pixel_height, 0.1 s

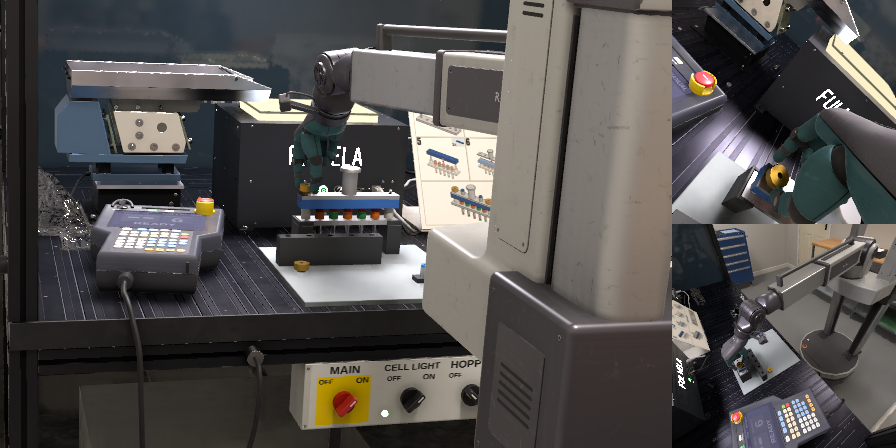R -26 379 1852, 0 100 0, -28 0 96, 8, tips 8 28 122, 23 68 123, 6 35 81, -9 30 75, -17 32 65. Base. Camera 509, 1 23 97, 100 -6 0

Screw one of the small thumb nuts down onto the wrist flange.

R306182131500500500492t492508500i507492500m500500500r500500500l500500499
